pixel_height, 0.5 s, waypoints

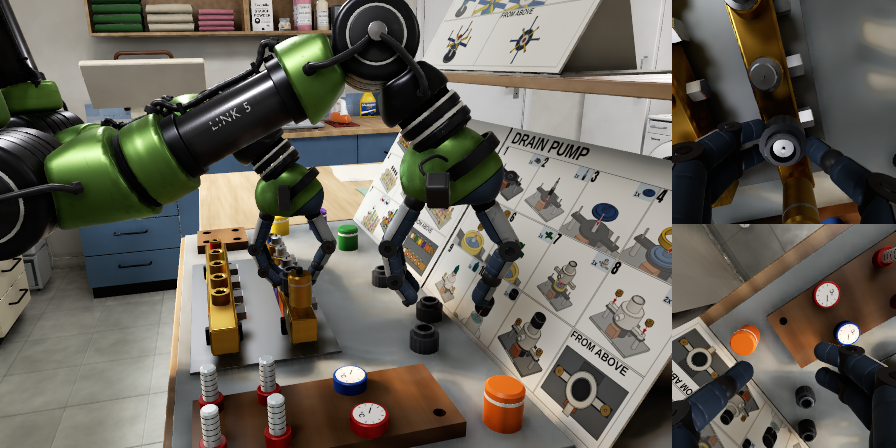R 100 214 473, 0 100 0, -97 0 24, 50, tips 0 -34 145, 12 33 147, -12 33 146. L -66 284 689, 0 100 0, 100 0 -9, 29, tips 0 25 145, 12 -23 146, -12 -21 147. Base. Camera 377, -1 30 95, 100 2 0

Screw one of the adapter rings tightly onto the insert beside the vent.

R444287163500500500501t500500500i500500500m500500500 L293272094499504499507t500503500i500496500m500496500 B500500501
